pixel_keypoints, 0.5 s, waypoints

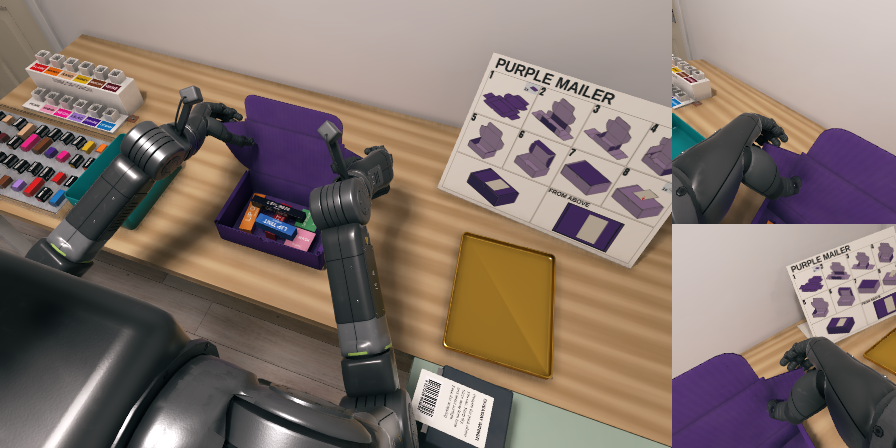R 33 -121 798, -33 -25 91, 91 -33 25, 54, tips 15 12 124, 21 82 125, 4 81 125, -12 82 122, -28 83 109. L -188 -188 840, 69 6 72, 46 74 -50, 55, tips 15 -12 124, 21 -81 125, 4 -82 125, -13 -83 122, -28 -83 109. Base. Camera 754, 2 -56 -83

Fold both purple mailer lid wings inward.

R520425487497410503520406485t500514500i500486500m500486500r500484500l500495500 L356356472416377498400356481t500492500i500514500m500513500r500515499l500504500 B500500500
